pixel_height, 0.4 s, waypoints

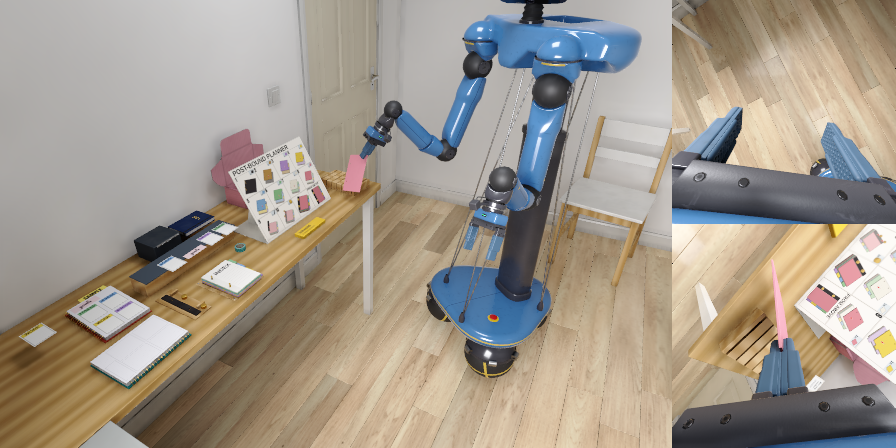R 91 727 1784, -53 85 -3, -75 -49 -44, 2. L 403 777 1124, -29 89 -35, -38 23 90, 94. Base. Camera 919, -2 51 86, 100 4 0

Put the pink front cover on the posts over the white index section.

R363161184558467513498 L478250142
